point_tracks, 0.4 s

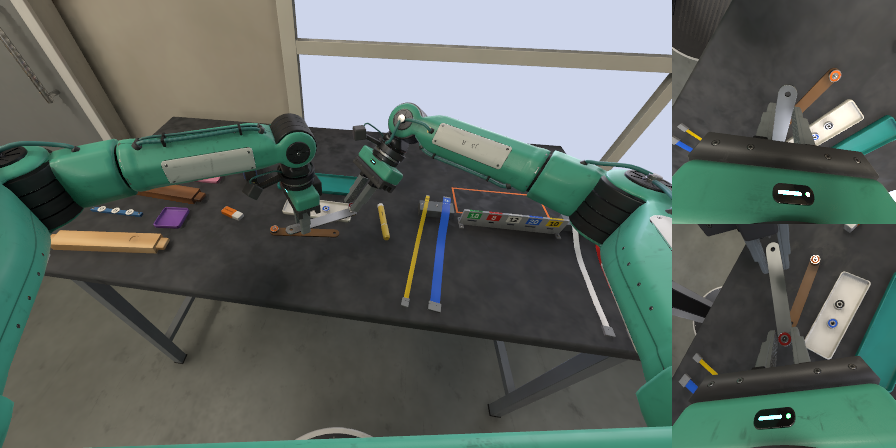R 40 -51 676, -53 75 39, -45 -64 62, 21. L -75 -1 645, 0 68 73, -44 -66 61, 24. Camera 564, 0 -68 -73
0: (382.7, 158.8, 0.629)
1: (356.4, 206.8, 0.663)
2: (348.0, 196.4, 0.689)
10: (296.4, 180.3, 0.557)
11: (298.1, 216.0, 0.658)
12: (305.4, 229.0, 0.631)

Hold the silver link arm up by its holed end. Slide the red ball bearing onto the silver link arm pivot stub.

0: (383.1, 159.9, 0.631)
1: (354.3, 204.8, 0.671)
2: (350.1, 199.6, 0.684)
10: (296.1, 180.1, 0.556)
11: (300.0, 219.3, 0.650)
12: (303.3, 225.2, 0.638)
